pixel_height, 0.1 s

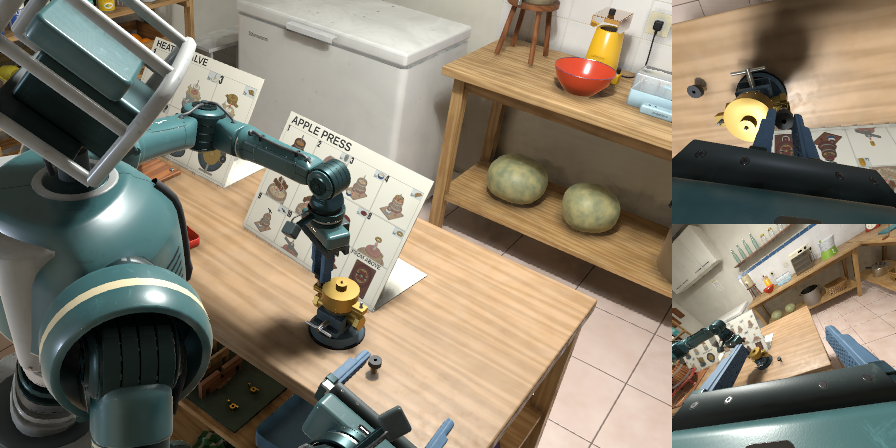R 120 592 544, 52 18 83, 78 28 -55, 110. L 34 825 1066, 0 100 0, -48 0 87, 23. Base. Camera 949, 4 55 83, 100 -8 0

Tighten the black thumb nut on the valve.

L321270125499553500477 B500500500
